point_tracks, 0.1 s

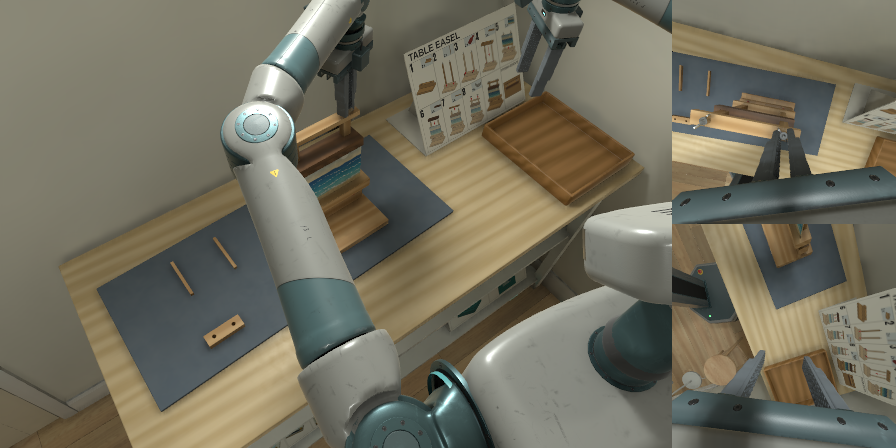R 412 -310 1024, 1 57 82, -13 -81 57, 69. L 21 -251 1040, 2 56 83, 55 -70 45, 13. Base. Camera 1061, -1 -57 -82
0: (549.2, 26.0, 0.925)
1: (536.5, 91.0, 0.999)
2: (521.7, 64.1, 1.049)
10: (344.7, 60.0, 0.940)
11: (348.8, 102.1, 1.048)
12: (340.5, 111.1, 1.033)
base: (0.000, 0.000, 0.000)

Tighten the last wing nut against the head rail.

0: (549.1, 26.0, 0.926)
1: (536.4, 90.9, 0.999)
2: (521.6, 64.1, 1.049)
10: (345.1, 60.2, 0.940)
11: (348.1, 103.0, 1.046)
12: (341.7, 110.4, 1.034)
base: (0.000, 0.000, -0.001)
